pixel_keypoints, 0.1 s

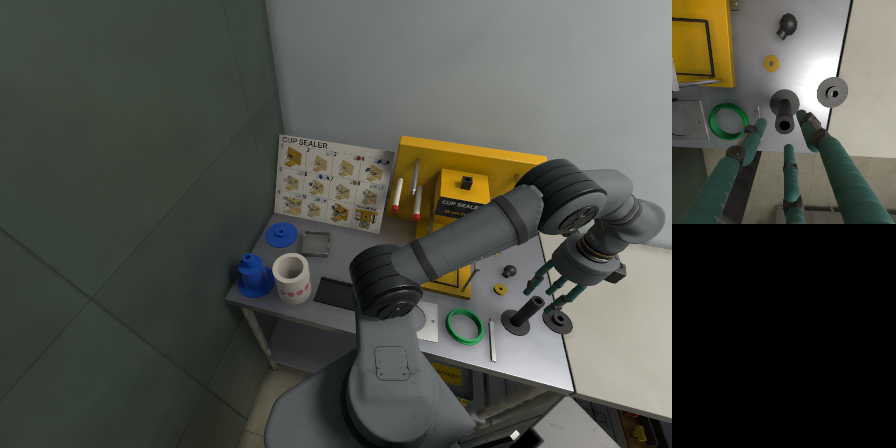R 533 187 768, -1 66 75, 86 -38 34, 52. Base. Head -31 48. Camera 861, 0 -66 -75

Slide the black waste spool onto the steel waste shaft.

R725578530 B500500500
